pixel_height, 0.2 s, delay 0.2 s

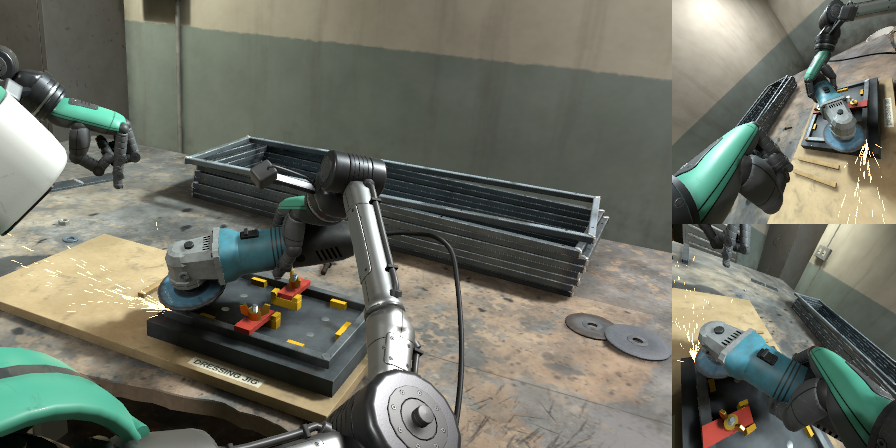R -54 380 834, -22 97 7, -29 -14 95, 25, tips 22 28 122, 19 75 124, 4 62 123, -12 64 120, -26 68 109. L -306 295 912, 23 97 7, -92 24 -31, 0, tips 21 -44 80, 18 -45 124, 6 -44 74, -10 -40 66, -23 -38 60. Base. Camera 500, 2 35 94, 100 -7 0

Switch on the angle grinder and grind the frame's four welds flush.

R278261125501500500485t501536484i500475494m500495498r500500500l499500500 L117179206500500500500t500500500i499498500m500500500r500500500l500500500 B500500500
